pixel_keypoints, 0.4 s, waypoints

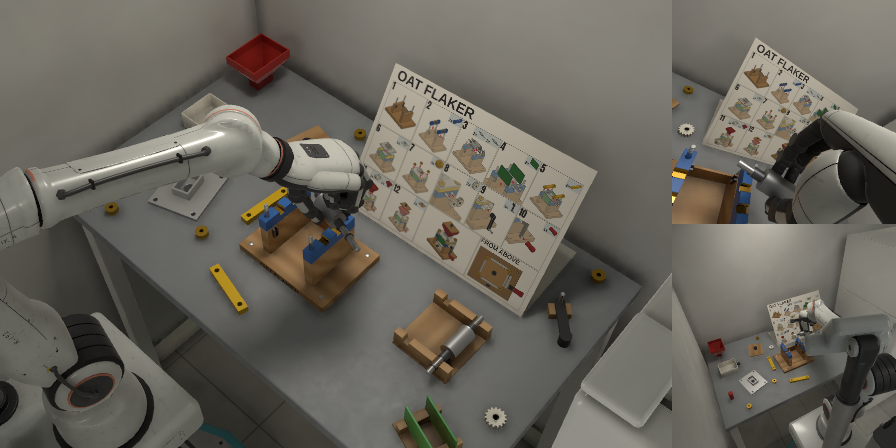R -9 -27 1364, 11 62 78, 88 -43 21, 26, tips 22 42 176, 33 89 178, 9 89 177, -14 60 80, -31 60 73. Base. Camera 2101, -2 -63 -78

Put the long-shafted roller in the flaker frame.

R461409540461484538474468539t503529490i498484494m499487494r500500500l501500500 B500500500
